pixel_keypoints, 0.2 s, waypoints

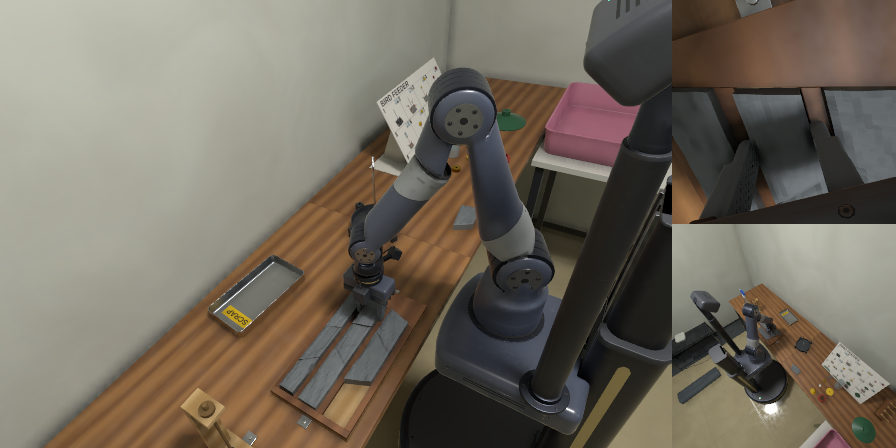R 84 209 1031, 9 76 64, 83 30 -47, 44. Base. Camera 866, -10 -76 -64

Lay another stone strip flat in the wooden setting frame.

R531578501519619504548639497 B500500500
